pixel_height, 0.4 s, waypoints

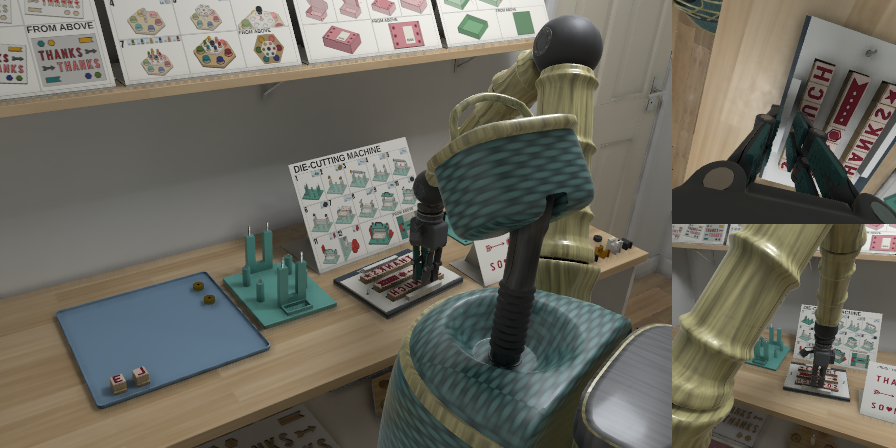R 247 840 1403, 2 100 -4, -64 4 77, 18. Camera 914, 1 45 89, 100 -3 0

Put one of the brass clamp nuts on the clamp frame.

R419255122500494500518
